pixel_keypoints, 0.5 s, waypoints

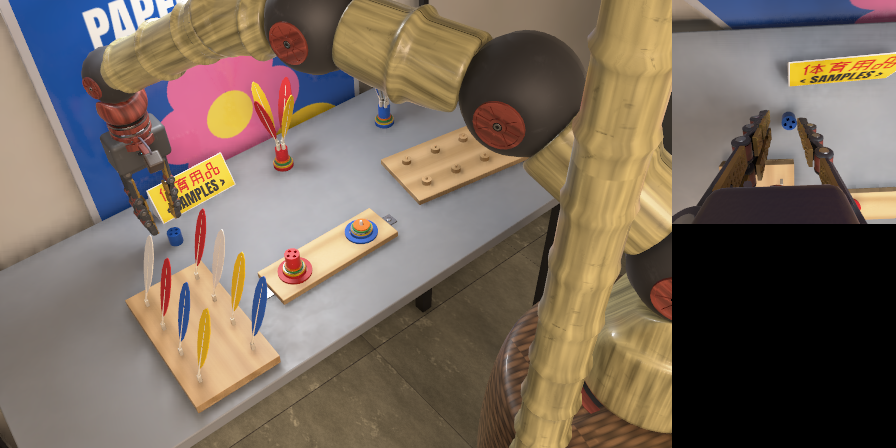R -301 -19 1202, 8 71 70, 80 -46 38, 37. Base. Camera 873, -7 -71 -70

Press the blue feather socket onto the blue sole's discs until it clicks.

R305404503308496503338473503 B500500500
